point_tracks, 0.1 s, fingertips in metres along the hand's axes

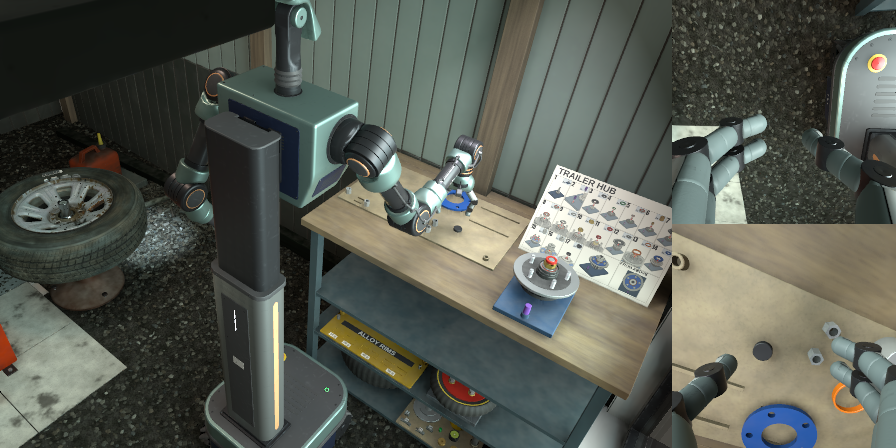R 388 -47 1828, -6 78 62, -98 -16 11, 80, tips 0 -49 145, 12 48 147, -12 48 147. L -394 189 2046, -16 74 66, 72 54 -43, 30, tips 0 24 145, 12 -23 147, -12 -23 147. Base. Camera 2028, 6 -78 -62
0: (459.6, 178.7, 1.754)
1: (467.4, 211.2, 1.823)
2: (437.3, 206.4, 1.834)
3 thumb: (0.000, -0.049, 0.145)
4 index: (0.012, 0.048, 0.147)
5 middle: (-0.012, 0.048, 0.147)
10: (229.8, 251.2, 1.967)
11: (232.8, 277.8, 2.035)
12: (224.3, 270.0, 2.057)
13 thumb: (0.000, 0.024, 0.145)
14 index: (0.012, -0.023, 0.147)
15 middle: (-0.012, -0.023, 0.147)
base: (0.000, 0.000, 0.000)

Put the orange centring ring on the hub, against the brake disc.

0: (447.1, 172.4, 1.798)
1: (455.2, 204.2, 1.868)
2: (425.7, 200.0, 1.877)
5 middle: (-0.012, 0.047, 0.147)
10: (229.8, 251.2, 1.967)
11: (232.8, 277.9, 2.035)
12: (224.2, 270.0, 2.057)
13 thumb: (0.000, 0.024, 0.146)
